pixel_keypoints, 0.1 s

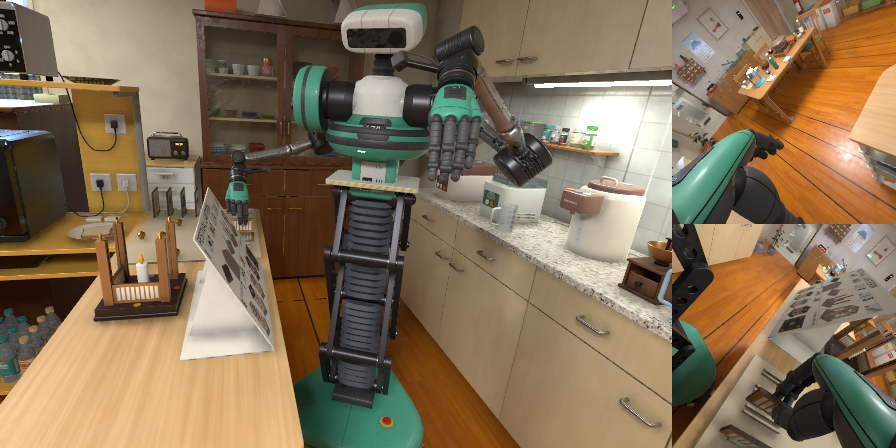R -327 -10 1323, -6 95 32, 22 33 -92, 1, tips 15 37 124, 23 53 125, 6 53 125, -10 41 57, -22 41 52. L 167 -94 627, -6 95 32, 23 -30 93, 96, tips 15 12 123, 21 -106 124, 4 -106 125, -13 -107 122, -28 -104 102. Base. Camera 1367, 6 -95 -32

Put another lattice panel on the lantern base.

R405439495406488492406490499t501511496i499493497m500494497r500501499l500501499 L609301500 B500500500
